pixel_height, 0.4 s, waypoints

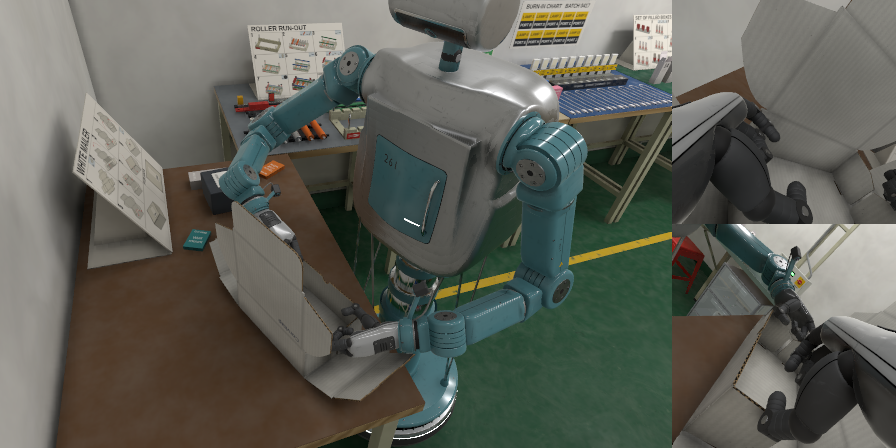R -61 685 698, 22 94 -26, 60 -34 -72, 16, tips 17 25 106, 17 70 107, 6 43 75. L 35 683 555, -72 24 65, 66 -7 75, 34, tips 15 -14 109, 15 -82 111, 7 -44 74. Base. Camera 766, 4 62 78, 100 -7 0

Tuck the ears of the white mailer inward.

R287264091500500500502t499498501i500500501m500500500 L329323075495496506501t500500500i498498500m500499501 B500500500
